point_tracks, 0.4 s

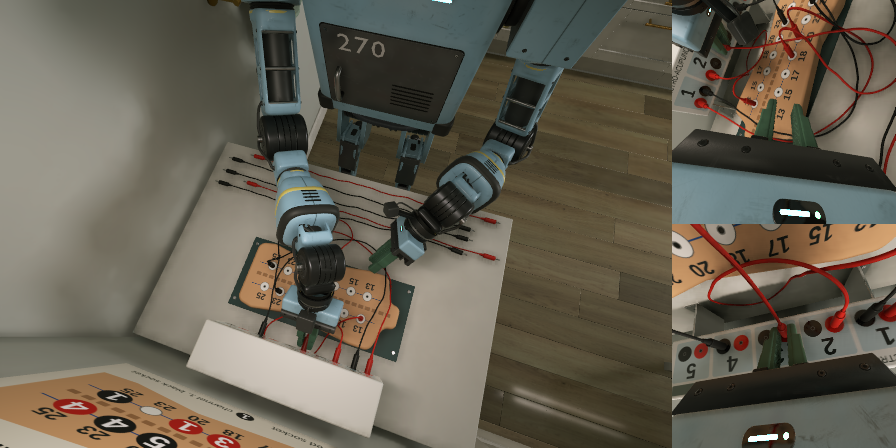R -63 247 684, -17 84 51, 95 28 -14, 11. L 89 89 738, -63 61 48, 11 -54 83, 22. Base. Camera 836, -5 -33 -94
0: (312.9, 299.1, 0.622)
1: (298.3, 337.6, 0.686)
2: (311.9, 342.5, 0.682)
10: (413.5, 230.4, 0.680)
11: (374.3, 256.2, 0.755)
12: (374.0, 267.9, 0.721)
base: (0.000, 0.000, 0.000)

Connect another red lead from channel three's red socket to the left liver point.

0: (313.8, 296.4, 0.626)
1: (295.7, 334.6, 0.689)
2: (315.9, 341.9, 0.682)
10: (413.2, 231.3, 0.680)
11: (374.1, 257.0, 0.756)
12: (373.8, 268.8, 0.721)
